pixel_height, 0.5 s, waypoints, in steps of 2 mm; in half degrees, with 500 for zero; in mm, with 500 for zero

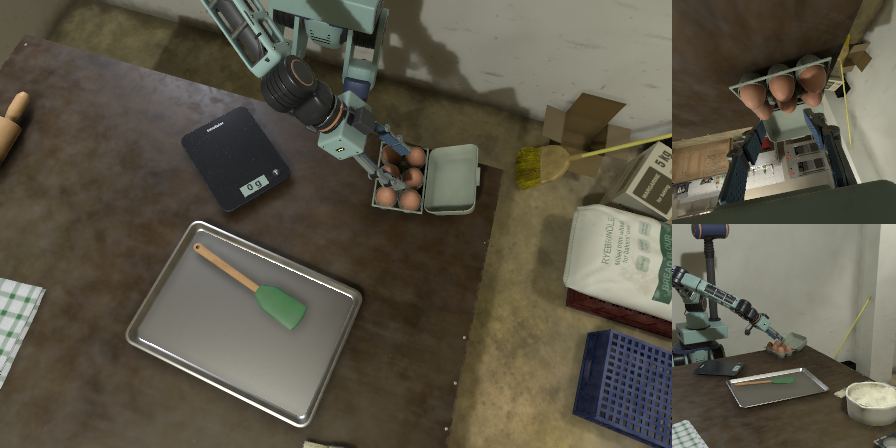R 132 731 384, 71 69 -13, 18 0 98, 67. Camera 1732, 1 94 33, 100 -1 0

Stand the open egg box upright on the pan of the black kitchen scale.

R402162496500499499500
